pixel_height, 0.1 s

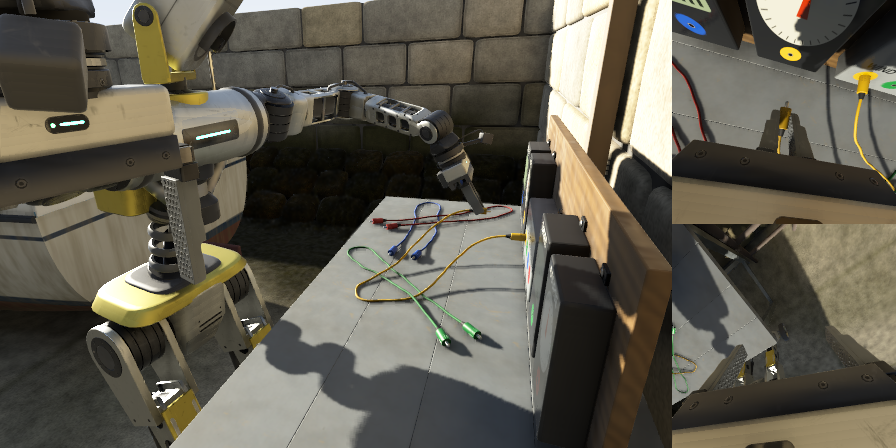R -148 130 223, 0 100 0, -66 0 -75, 110. L 313 329 920, 47 87 -17, -33 0 -94, 13. Base. Camera 422, -2 36 93, 100 4 0

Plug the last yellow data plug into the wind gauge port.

R100299293 L483209084500503500487 B500500500
